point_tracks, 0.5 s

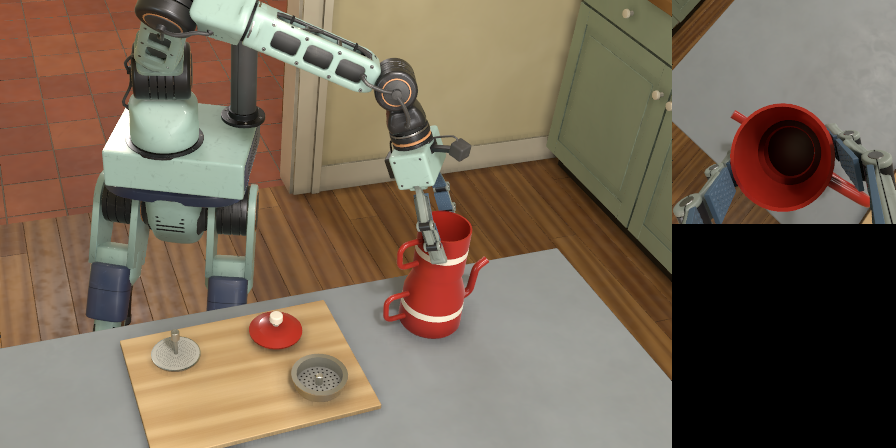R 178 21 1529, 32 83 47, -30 55 -78, 87. Camera 1094, 7 -80 -59
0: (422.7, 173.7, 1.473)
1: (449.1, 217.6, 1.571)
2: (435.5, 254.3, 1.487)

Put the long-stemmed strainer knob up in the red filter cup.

0: (422.2, 174.5, 1.473)
1: (450.0, 214.8, 1.579)
2: (433.5, 258.9, 1.479)
